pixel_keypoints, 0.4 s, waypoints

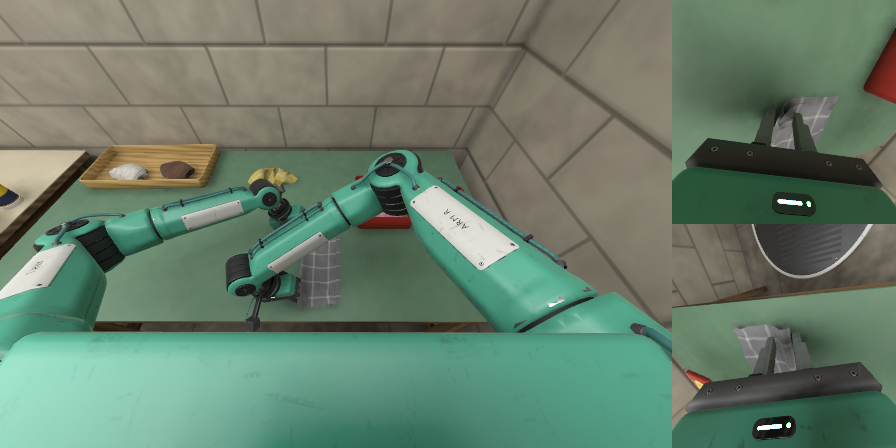R -107 211 640, 44 49 75, -90 25 36, 25. L -106 37 763, 43 57 70, 90 -25 -35, 26. Base. Head 0 54. Camera 665, 0 -58 -81

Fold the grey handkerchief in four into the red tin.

R431587474466605480450608482 L445477480472508483457513486 B500500500
